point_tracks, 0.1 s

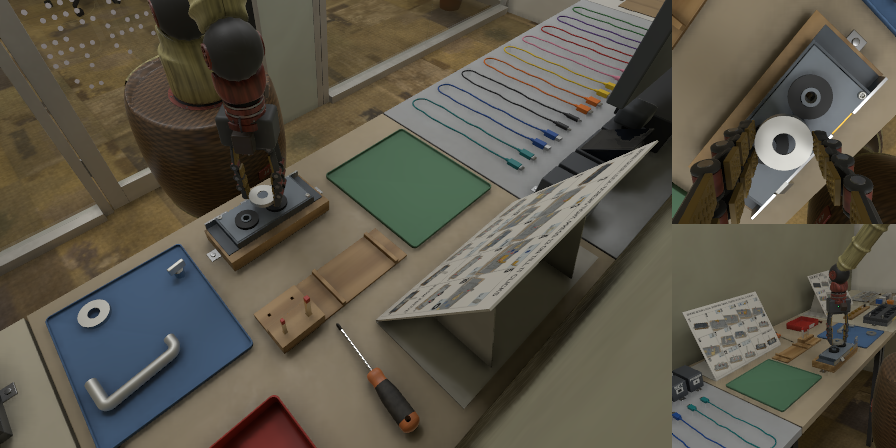R -143 -66 776, 0 64 77, -99 -8 7, 51. Base. Camera 1479, -1 -63 -77
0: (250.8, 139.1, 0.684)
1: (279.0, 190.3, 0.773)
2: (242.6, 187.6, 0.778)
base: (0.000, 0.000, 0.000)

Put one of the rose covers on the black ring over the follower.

0: (262.7, 139.7, 0.700)
1: (287.4, 189.0, 0.790)
2: (256.6, 187.0, 0.795)
